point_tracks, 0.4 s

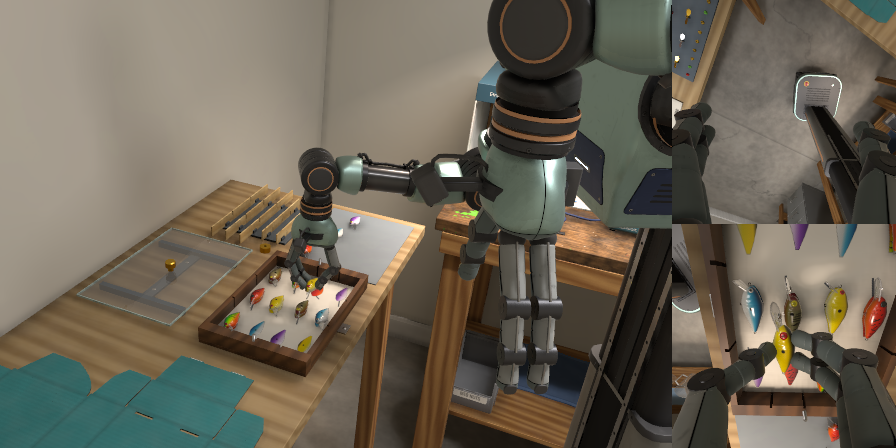R -48 112 1280, -7 88 46, -95 -20 24, 12, tips 0 -15 145, 12 14 146, -12 13 146. L 130 73 534, -6 88 46, -9 -47 88, 126, tips 0 75 145, 12 -74 147, -12 -74 147. Base. Camera 763, 7 -88 -46
0: (314.0, 226.0, 1.224)
1: (318.5, 281.3, 1.276)
2: (303.3, 277.8, 1.284)
3: (0.000, -0.015, 0.145)
4: (0.012, 0.014, 0.146)
5: (-0.012, 0.013, 0.146)
10: (521.2, 178.0, 0.478)
11: (468.4, 265.2, 0.598)
12: (523.1, 370.8, 0.470)
13: (0.000, 0.075, 0.145)
14: (0.012, -0.074, 0.147)
15: (-0.012, -0.074, 0.147)
base: (0.000, 0.000, 0.000)

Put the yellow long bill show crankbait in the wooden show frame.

0: (302.2, 258.5, 1.131)
1: (304.6, 316.0, 1.184)
2: (294.4, 313.5, 1.189)
3: (0.000, -0.004, 0.141)
4: (0.012, 0.005, 0.143)
5: (-0.012, 0.005, 0.143)
10: (521.4, 179.1, 0.477)
11: (468.6, 266.0, 0.597)
12: (523.4, 372.2, 0.469)
